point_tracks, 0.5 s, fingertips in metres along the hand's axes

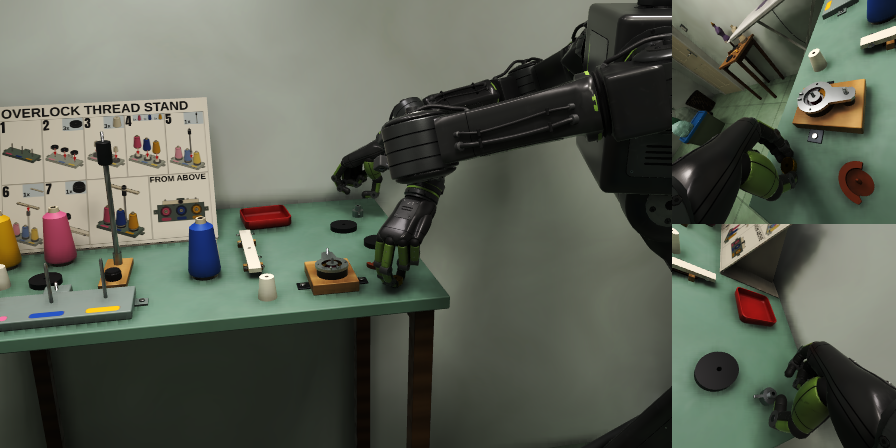R 44 -58 1589, -7 93 37, -91 -21 36, 15, tips 17 26 106, 17 68 108, 6 43 74, -10 40 66, -21 39 60. L 102 90 1249, 1 94 34, 59 -28 76, 18, tips 15 -29 124, 24 -61 125, 6 -62 125, -10 -40 60, -21 -40 55. Base. Camera 1332, -1 -94 -34
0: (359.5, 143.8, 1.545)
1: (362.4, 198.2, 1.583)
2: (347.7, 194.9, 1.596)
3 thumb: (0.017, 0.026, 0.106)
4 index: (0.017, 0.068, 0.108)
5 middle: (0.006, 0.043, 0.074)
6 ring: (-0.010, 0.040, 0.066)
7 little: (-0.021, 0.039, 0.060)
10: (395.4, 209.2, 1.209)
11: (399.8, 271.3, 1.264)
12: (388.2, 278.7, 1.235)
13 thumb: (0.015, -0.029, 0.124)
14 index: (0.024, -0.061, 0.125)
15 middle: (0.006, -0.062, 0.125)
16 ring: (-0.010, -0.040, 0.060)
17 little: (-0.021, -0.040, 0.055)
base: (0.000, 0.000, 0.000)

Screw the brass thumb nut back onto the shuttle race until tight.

0: (359.5, 143.8, 1.545)
1: (362.4, 198.1, 1.583)
2: (347.7, 194.9, 1.596)
3 thumb: (0.017, 0.026, 0.107)
10: (386.9, 177.5, 1.196)
11: (389.4, 242.7, 1.246)
12: (382.3, 247.0, 1.228)
13 thumb: (0.015, -0.036, 0.123)
14 index: (0.023, -0.058, 0.124)
15 middle: (0.006, -0.060, 0.124)
16 ring: (-0.010, -0.040, 0.058)
17 little: (-0.021, -0.041, 0.052)
